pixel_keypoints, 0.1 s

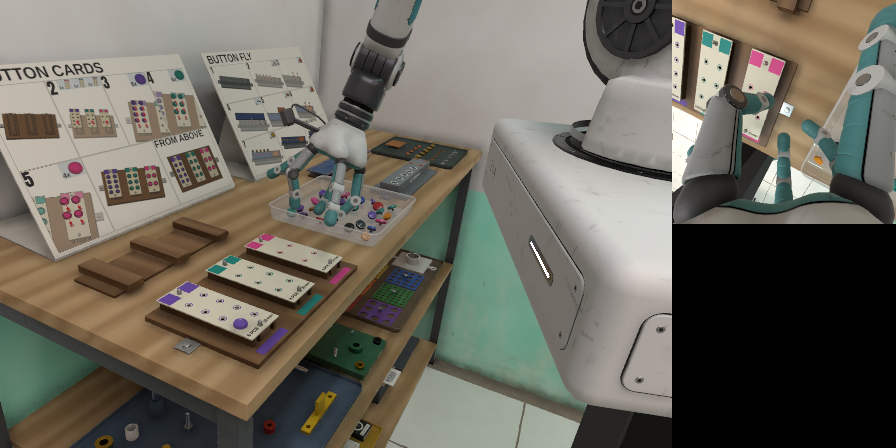R -40 -29 827, -42 89 19, 77 24 59, 48, tips 0 -32 146, 110 -35 131, 19 26 147, -19 26 146, -113 -37 129. Base. Camera 393, 8 -91 -41

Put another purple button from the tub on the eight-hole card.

R509373515460457528496477519t500500500i503499496m500500500r500500500l500500500
